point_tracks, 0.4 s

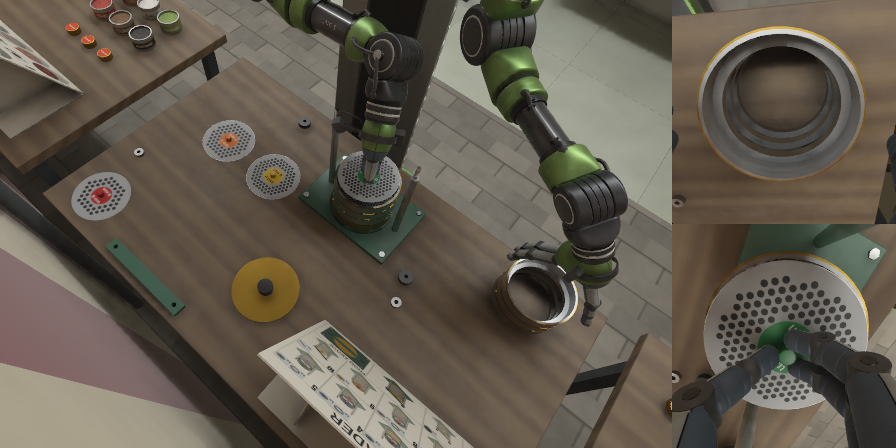R 68 -106 849, -6 46 89, 19 -87 46, 4, tips 0 -12 145, 12 9 147, -12 9 147. L 407 118 800, -6 46 89, 63 71 -33, 126, tips 0 85 140, 12 -84 141, -12 -84 141. Base. Camera 851, 6 -46 -89
0: (377.5, 131.9, 0.742)
1: (367.9, 175.5, 0.843)
2: (369.7, 165.9, 0.854)
3: (0.000, -0.012, 0.145)
4: (0.012, 0.009, 0.147)
5: (-0.012, 0.009, 0.147)
10: (585.7, 260.8, 0.694)
11: (579.9, 314.7, 0.776)
12: (519.1, 256.6, 0.824)
13: (0.000, 0.085, 0.140)
14: (0.012, -0.084, 0.141)
15: (-0.012, -0.084, 0.141)
base: (0.000, 0.000, 0.000)

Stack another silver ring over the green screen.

0: (376.4, 141.2, 0.762)
1: (366.6, 180.7, 0.865)
2: (368.1, 172.7, 0.874)
3: (0.000, -0.009, 0.144)
4: (0.012, 0.006, 0.146)
5: (-0.012, 0.008, 0.146)
10: (575.2, 266.6, 0.718)
11: (571.3, 318.1, 0.801)
12: (512.3, 261.8, 0.848)
13: (0.000, 0.085, 0.139)
14: (0.012, -0.084, 0.140)
15: (-0.012, -0.084, 0.140)
